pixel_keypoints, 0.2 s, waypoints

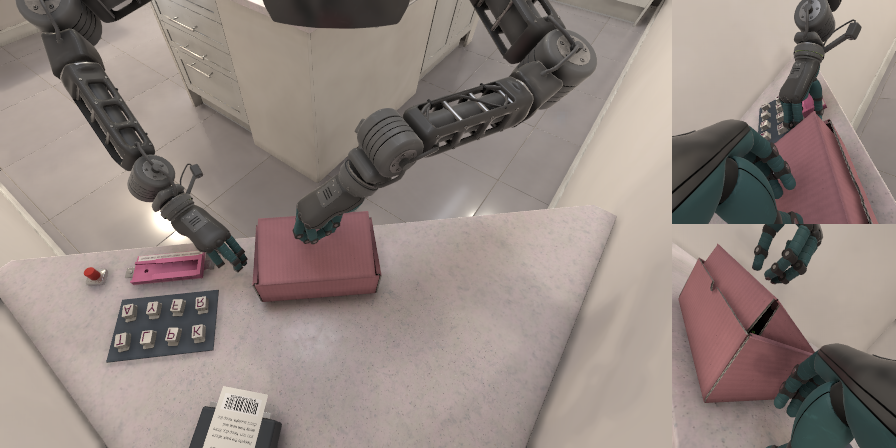R -222 75 704, 25 71 66, 72 32 -61, 36, tips 15 21 124, 23 72 126, 6 72 125, -10 40 66. L -27 12 615, 0 55 83, 94 -29 19, 22, tips 15 -28 125, 23 -65 125, 6 -65 125, -10 -41 66. Base. Camera 666, 0 -55 -83

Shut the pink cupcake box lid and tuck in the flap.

R361492500383543502397560496t500500500i501501500m501501500r500500500 L482447500494504499476512501t501501500i500501500m500501500r500500499 B500500500
